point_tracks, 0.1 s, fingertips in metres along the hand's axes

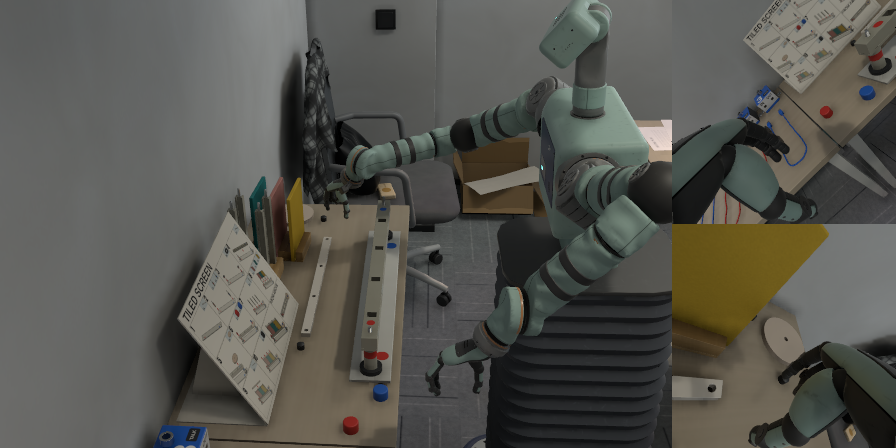R 2 -37 2234, 4 87 49, -70 -32 63, 40, tips 13 3 104, 13 75 105, 5 37 62. L 212 286 1394, 4 87 49, 99 1 -11, 55, tips 13 -6 105, 18 -73 106, 3 -73 105. Base. Camera 1146, -4 -87 -49
0: (333.9, 171.5, 2.175)
1: (343.4, 213.3, 2.215)
2: (328.2, 206.6, 2.253)
3 thumb: (0.013, 0.003, 0.104)
4 index: (0.013, 0.075, 0.105)
5 middle: (0.005, 0.037, 0.062)
10: (457.7, 331.3, 1.334)
11: (477.1, 386.9, 1.389)
12: (434.2, 385.3, 1.398)
13 thumb: (0.013, -0.006, 0.105)
14 index: (0.018, -0.073, 0.106)
15 middle: (0.003, -0.073, 0.105)
base: (0.000, 0.000, 0.000)

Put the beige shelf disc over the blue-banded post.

0: (333.7, 171.6, 2.173)
1: (343.2, 213.4, 2.213)
2: (328.1, 206.7, 2.251)
10: (457.6, 332.5, 1.333)
11: (477.1, 388.0, 1.388)
12: (433.8, 386.4, 1.397)
13 thumb: (0.013, -0.005, 0.105)
14 index: (0.018, -0.072, 0.106)
15 middle: (0.003, -0.072, 0.105)
base: (-0.002, -0.007, 0.008)
